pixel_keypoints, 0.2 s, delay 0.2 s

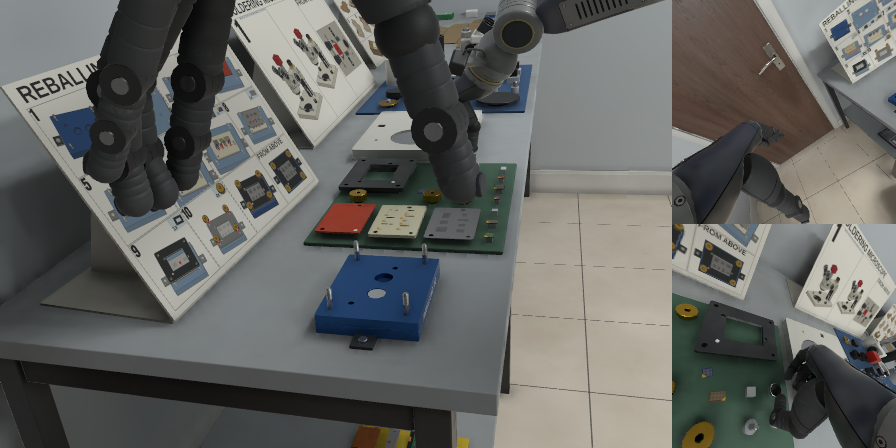R 181 -111 1082, 9 91 41, -68 -24 69, 12, tips 18 28 107, 17 66 108, 6 44 74, -10 40 66, -21 39 60. L -12 -21 263, 10 91 41, 95 3 -30, 96, tips 15 12 123, 21 -106 124, 4 -106 125, -13 -107 122, -28 -104 102. Base. Camera 390, -9 -91 -41

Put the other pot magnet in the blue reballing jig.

R609288501620402499602396502t500499500i500500500m500500500r500500500l500500500 L426062499619419500338415500 B500500500
